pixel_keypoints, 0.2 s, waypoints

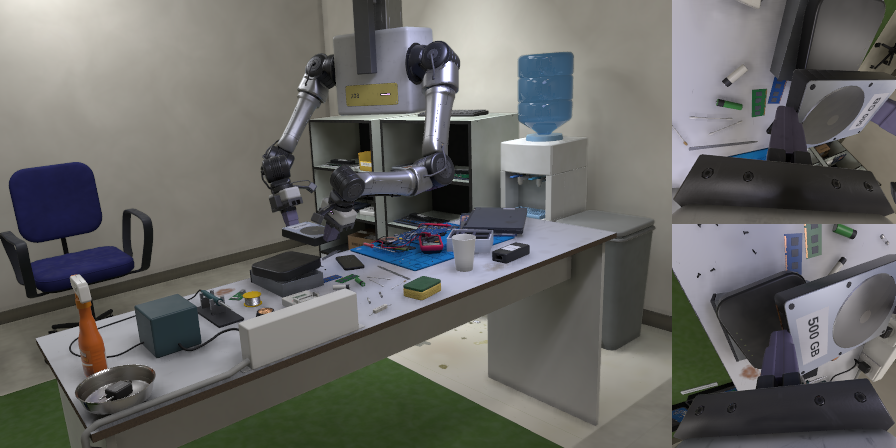R -131 0 1764, 28 96 -2, 63 -20 -75, 0. L -15 32 1649, -26 81 53, -64 -55 53, 0. Base. Camera 1338, -7 -97 -24

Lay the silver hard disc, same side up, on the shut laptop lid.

R447442497456500496460497496 L502463504487510506494519504 B502500537
